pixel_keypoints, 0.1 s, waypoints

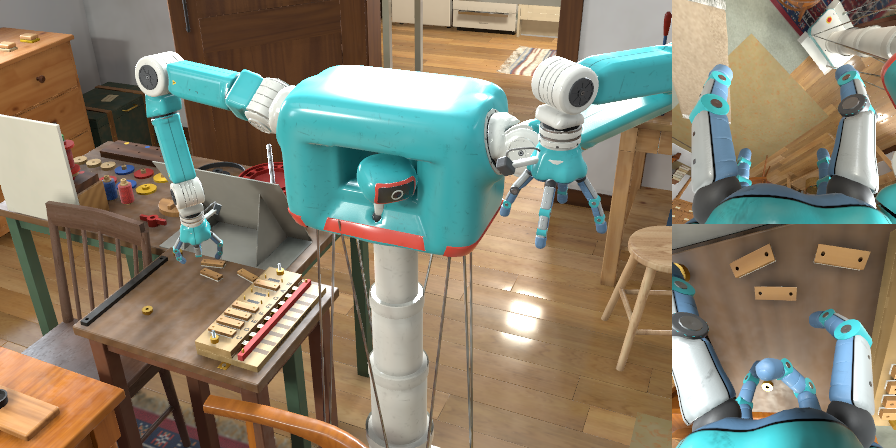R -355 87 2009, 3 76 64, 17 63 -76, 71, tips 0 -102 103, 44 0 124, 0 -17 79, -43 0 124. L 332 -9 1179, 6 87 50, -89 -18 41, 126, tips 0 73 123, 73 0 123, 0 -73 123, -73 0 123. Base. Camera 1162, -6 -86 -50

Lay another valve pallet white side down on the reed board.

R357489513373524512362559513t500500499i501500500m500500500r500500500 L720384499667478499762502500 B501500500
